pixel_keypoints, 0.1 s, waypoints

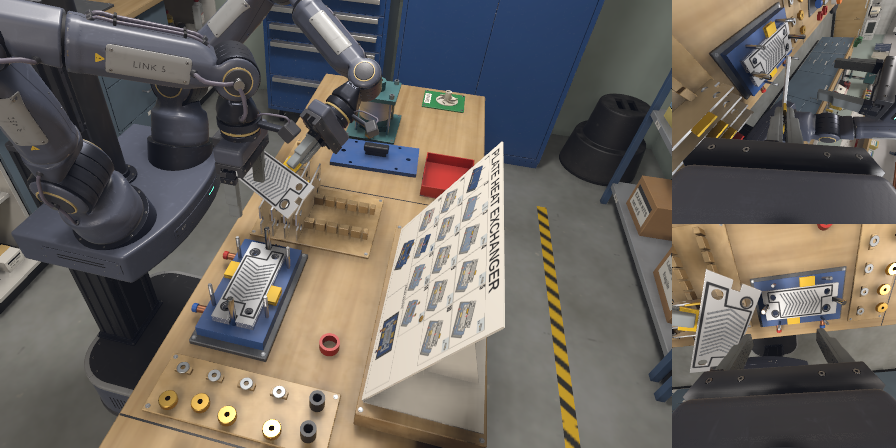R -156 -57 826, -4 74 67, -27 64 -72, 92. L -82 -121 938, -63 77 -7, -37 -38 -85, 3. Base. Camera 756, 4 -74 -67

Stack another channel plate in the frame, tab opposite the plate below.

R405356504425418503397473504 L493346513456407499459415493 B501501499
